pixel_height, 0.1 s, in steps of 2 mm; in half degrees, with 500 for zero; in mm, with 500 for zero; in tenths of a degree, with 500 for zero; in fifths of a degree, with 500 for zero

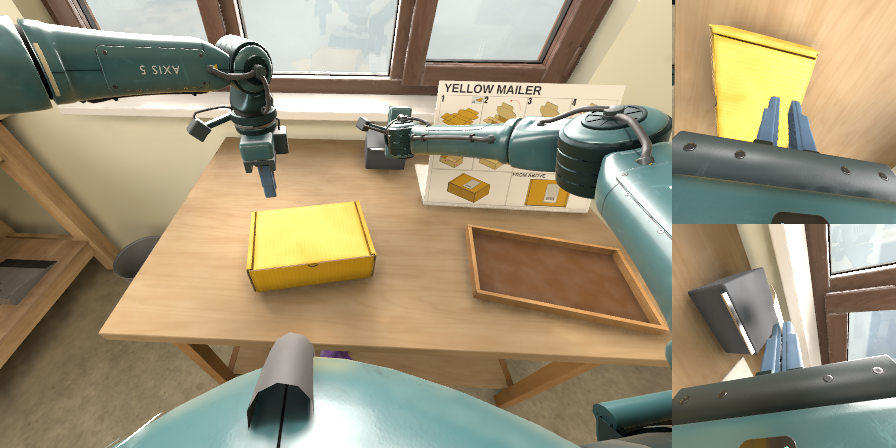R 150 348 690, 7 35 93, 3 -93 35, 0. L -125 326 410, 0 100 0, -15 0 99, 12. Base. Head -8 46. Camera 1257, 0 72 69, 100 0 0

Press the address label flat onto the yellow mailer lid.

R391127454500500500499 L269187466
